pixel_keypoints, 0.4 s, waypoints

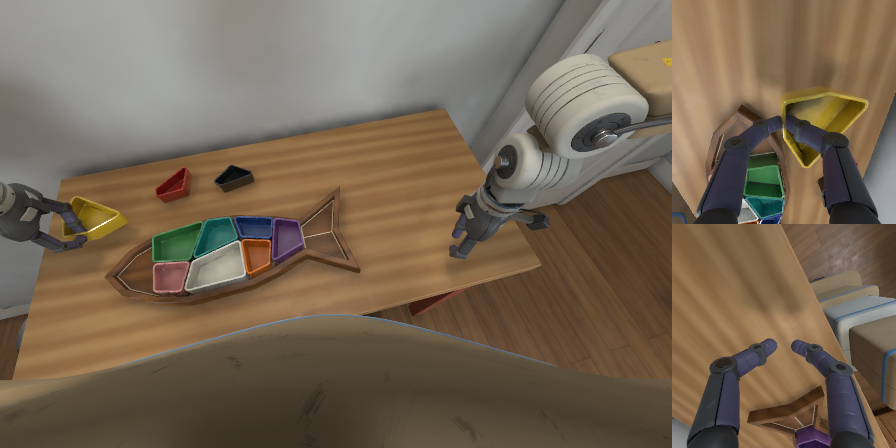R 235 32 533, 0 45 89, -35 84 -42, 16, tips 0 -16 146, 0 16 147. L -506 21 537, -3 36 93, -26 -91 34, 0, tips 0 7 145, 0 -7 146. Base. Head 0 63. Camera 1449, 0 -45 -89

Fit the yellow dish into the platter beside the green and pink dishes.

R648478501620509503617537498t500500500i500500500 L186527436261548450254562449t500473482i500540470 B500500500 E500496
